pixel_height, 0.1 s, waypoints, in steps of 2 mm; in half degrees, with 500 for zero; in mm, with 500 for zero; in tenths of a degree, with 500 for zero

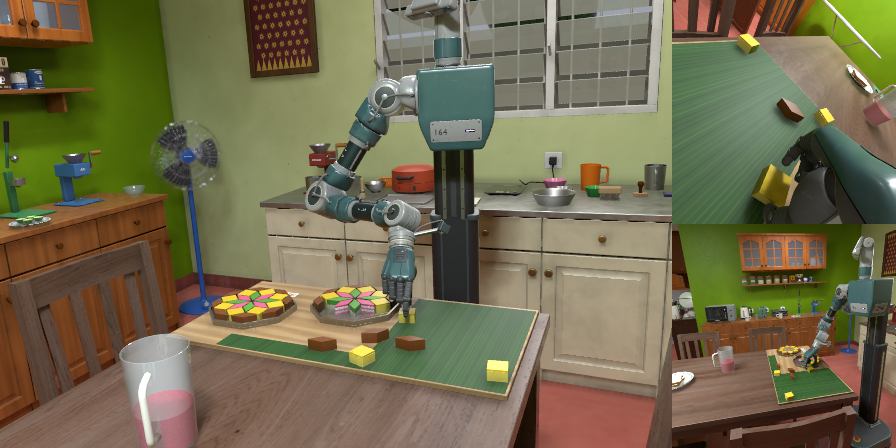R 138 504 1272, 0 100 0, -22 0 -98, 31, tips 15 15 124, 15 80 125, 6 44 74, -10 40 66, -21 39 60. Base. Camera 1302, -1 22 97, 100 6 0

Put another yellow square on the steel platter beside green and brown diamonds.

R406308395500500500495t500503500i500498500m500500500l499500499 B500501500
